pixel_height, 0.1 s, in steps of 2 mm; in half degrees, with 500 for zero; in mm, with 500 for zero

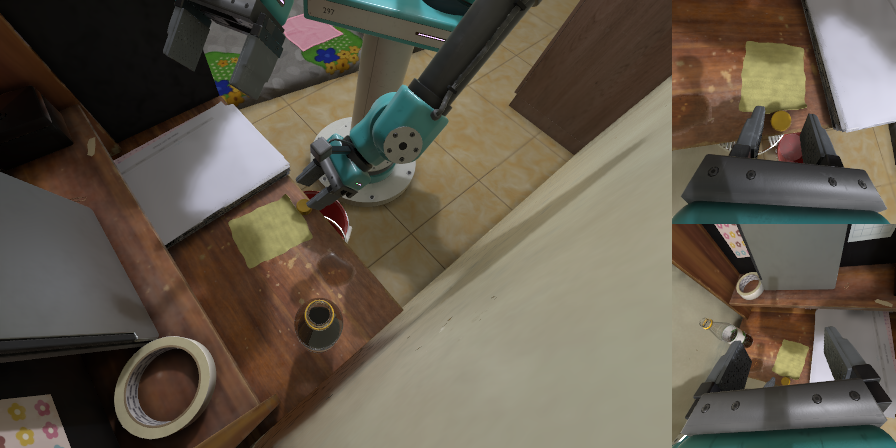R -122 234 299, -41 56 -73, -83 11 55, 90. L -17 484 295, -70 64 -31, -40 1 92, 46. Camera 1280, 5 90 43, 100 -6 0

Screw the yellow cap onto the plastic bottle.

R213066523 L304197390
